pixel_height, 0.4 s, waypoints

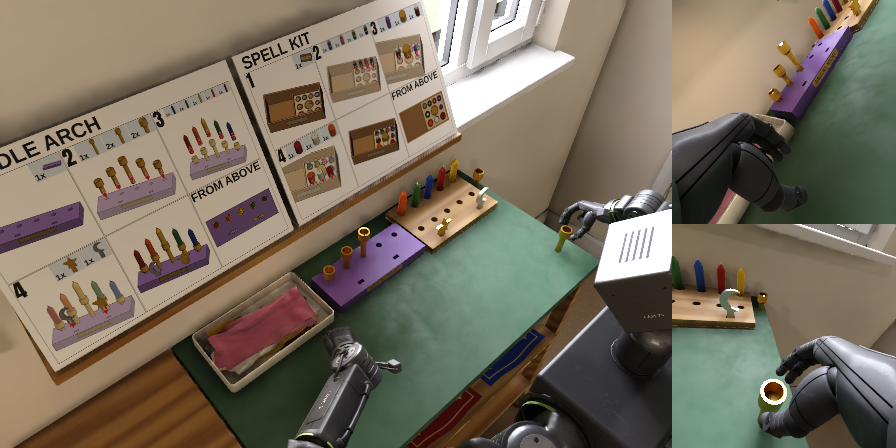R 588 1008 958, -42 91 -4, -10 0 100, 41, tips 13 12 104, 20 66 105, 5 66 105, -8 34 55, -18 33 49. L 19 1022 608, -4 99 16, 23 17 -96, 38, tips 13 -14 105, 18 -64 105, 3 -64 105, -10 -65 102, -23 -67 92. Base. Camera 1091, 0 72 70, 100 0 0

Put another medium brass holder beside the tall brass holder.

R566231075500500500499t500500500i500500500m500501500r500500500l500500500 L344354069500500500501t500500500i500501500m500501500r500501500l500500500 B500500500
